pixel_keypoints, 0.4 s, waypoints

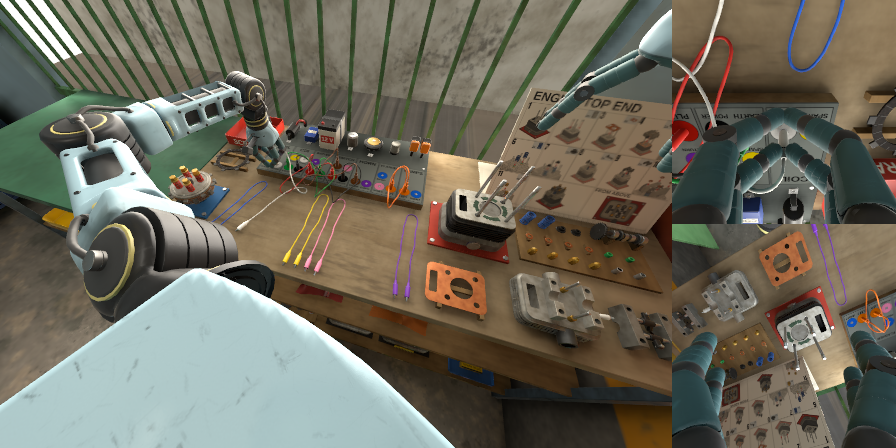R 355 -119 300, 0 59 81, -74 -55 40, 112, tips 19 -66 131, 19 66 131, -19 66 131, -19 -66 131. L -202 -203 724, 3 47 88, -95 -25 16, 0, tips 19 6 131, 19 -6 130, -19 -9 130, -19 9 130. Base. Head 43 54. Camera 1348, 0 -59 -81

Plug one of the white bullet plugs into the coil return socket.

R879179504834394502713337502 L426349514434401502439403502t500497499i500504499m500503499r500497499 B500500500
